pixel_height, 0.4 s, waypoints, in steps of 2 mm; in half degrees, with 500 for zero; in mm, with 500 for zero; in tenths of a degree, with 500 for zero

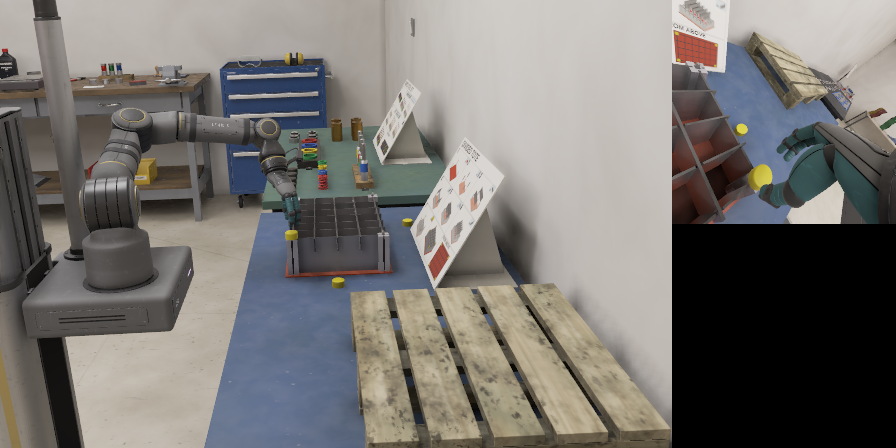R -126 518 1582, 4 100 2, 33 0 -94, 42, tips 13 11 104, 20 66 105, 5 66 105. Base. Camera 1444, -1 32 95, 100 3 0

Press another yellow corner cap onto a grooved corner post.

R289214468500500500501t500499500i500500500m500500500
